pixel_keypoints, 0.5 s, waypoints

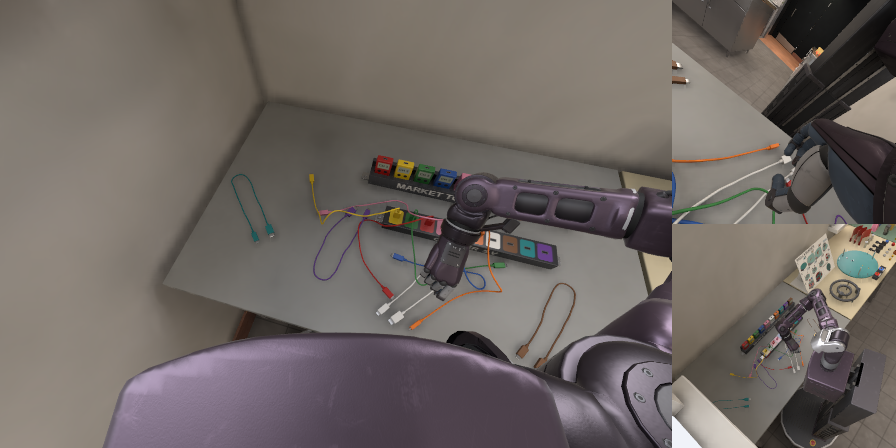R 211 116 551, -1 48 88, -36 82 -45, 16, tips 14 19 91, 14 59 91, 5 36 62, -8 33 56, -18 33 50. Base. Head 0 63. Camera 1432, 0 -45 -89

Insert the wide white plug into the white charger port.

R586601496565609499575637494t500499500i500500500m500500500r500500500l500500500 E501500
